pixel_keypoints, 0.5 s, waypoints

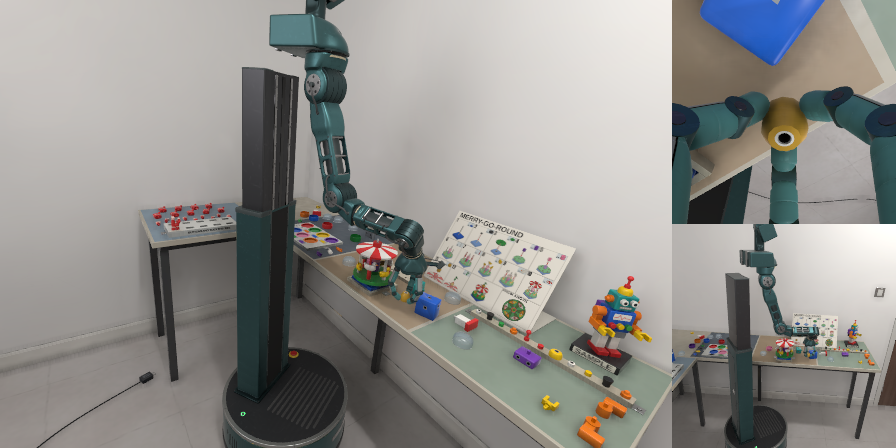R 221 230 1051, -9 95 31, -53 22 -82, 24, tips 0 -20 152, 18 10 152, -18 10 152. Base. Camera 1391, 9 -94 -32

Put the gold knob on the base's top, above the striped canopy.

R626498455617551453617556462t500512495i485492492m514492493
